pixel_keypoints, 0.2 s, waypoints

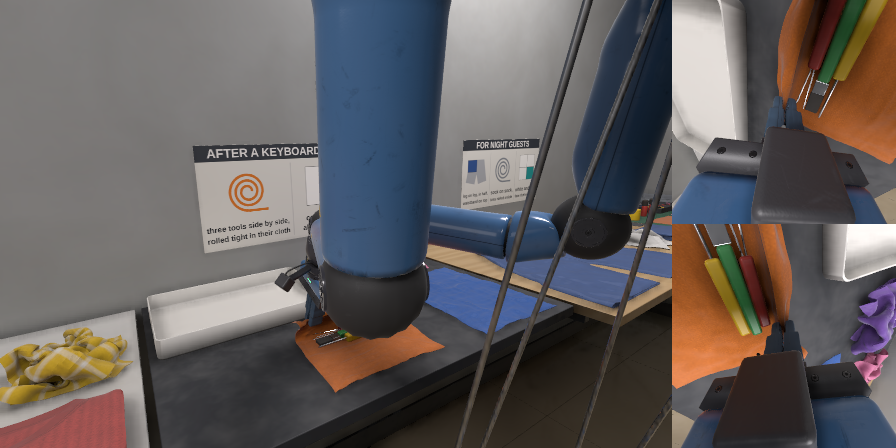R 77 178 819, -16 85 50, -48 -51 71, 6. L -47 197 750, -16 85 50, 49 51 -71, 7. Base. Camera 388, -4 -98 -20

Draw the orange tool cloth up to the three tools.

R548555480536618495532609488 L490576477481642493477632486
